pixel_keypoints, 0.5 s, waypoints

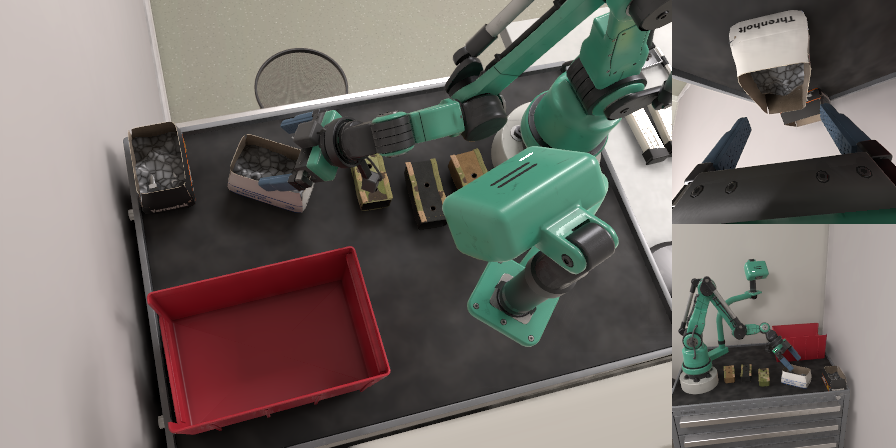R -70 -88 781, -73 4 69, -29 89 -36, 76. Camera 788, 8 -36 -93

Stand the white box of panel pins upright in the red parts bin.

R500397556446368549423459551
